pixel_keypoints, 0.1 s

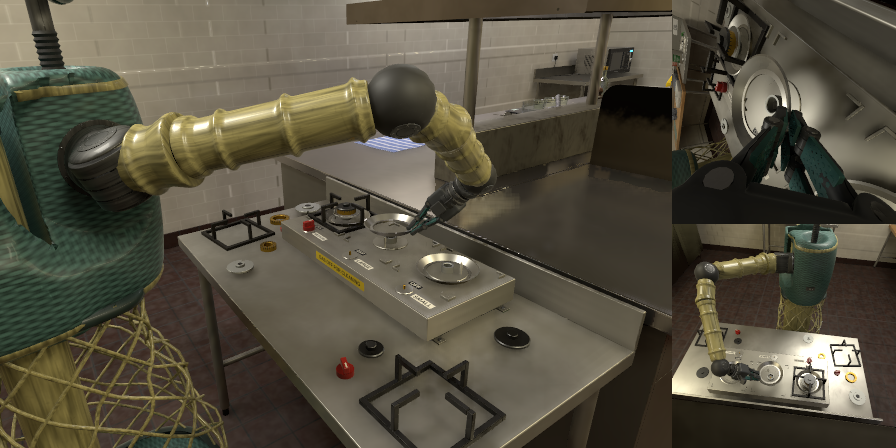R 226 5 1294, -56 53 64, 63 77 -10, 5. Base. Camera 1475, -3 -92 -38

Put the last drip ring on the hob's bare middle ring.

R609469502577500502581508503 B500500500
